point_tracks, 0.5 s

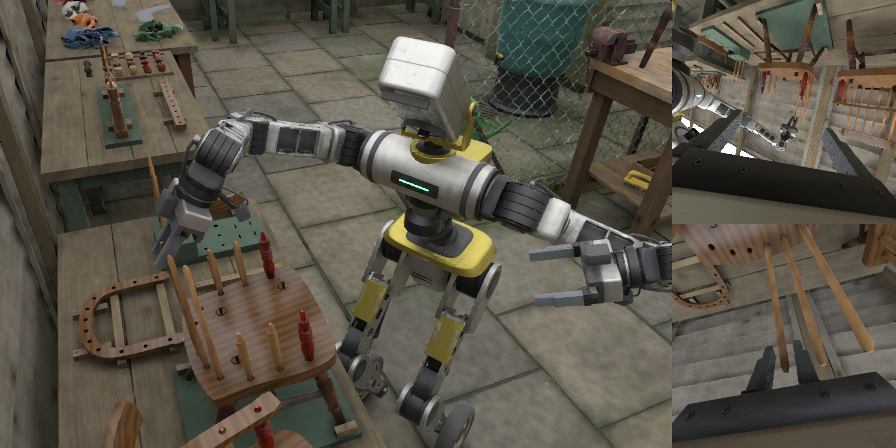R -295 52 920, -53 79 30, 39 55 -74, 26. L 352 91 945, -93 14 34, -21 56 -80, 110. Base. Camera 1089, 3 -81 -58
0: (192.4, 196.8, 0.884)
1: (158.2, 246.1, 0.937)
2: (162.2, 262.0, 0.903)
10: (614.5, 267.9, 0.904)
11: (541.6, 301.1, 0.894)
12: (534.9, 252.9, 0.997)
base: (0.000, 0.000, 0.000)

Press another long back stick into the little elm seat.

0: (204.6, 167.6, 0.876)
1: (169.4, 219.0, 0.929)
2: (173.9, 234.1, 0.895)
